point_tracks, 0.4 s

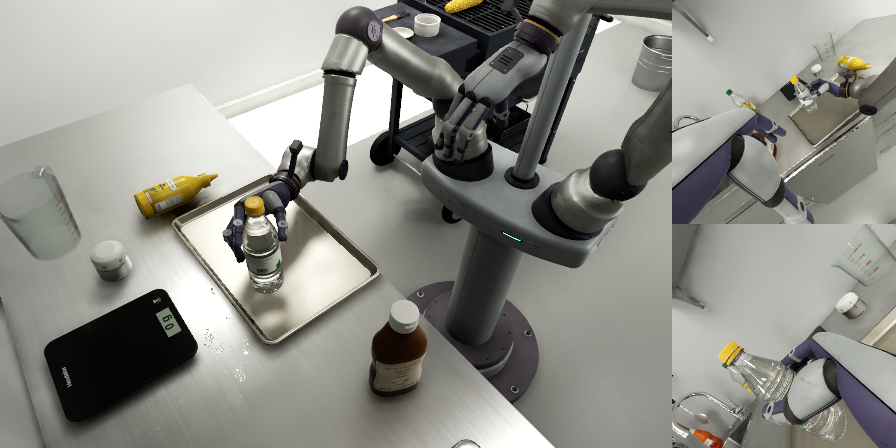R -130 27 887, 27 68 -68, -96 19 -19, 63, tips 22 20 139, 27 99 141, 6 99 143, -16 98 137. L 227 -149 809, 1 69 72, 84 -39 37, 106, tips 17 12 136, 28 -115 137, 5 -116 138, -18 -116 134. Camera 768, -1 -70 -72
0: (252.3, 195.2, 0.969)
1: (285.3, 233.4, 0.894)
2: (239.6, 242.6, 0.879)
3: (0.022, 0.020, 0.139)
4: (0.027, 0.099, 0.141)
5: (0.006, 0.099, 0.143)
6: (-0.016, 0.098, 0.137)
10: (489.5, 64.2, 0.723)
11: (501.3, 120.1, 0.832)
12: (444.4, 144.9, 0.786)
13: (0.017, 0.012, 0.136)
14: (0.028, -0.115, 0.137)
15: (0.005, -0.116, 0.138)
16: (-0.018, -0.116, 0.134)

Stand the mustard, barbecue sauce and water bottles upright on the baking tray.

0: (250.9, 188.5, 0.981)
1: (293.9, 223.4, 0.910)
2: (228.4, 236.8, 0.887)
3: (0.017, -0.007, 0.137)
4: (0.028, 0.113, 0.138)
5: (0.005, 0.111, 0.138)
6: (-0.018, 0.116, 0.135)
10: (489.5, 64.2, 0.723)
11: (501.3, 120.0, 0.832)
12: (444.3, 144.9, 0.786)
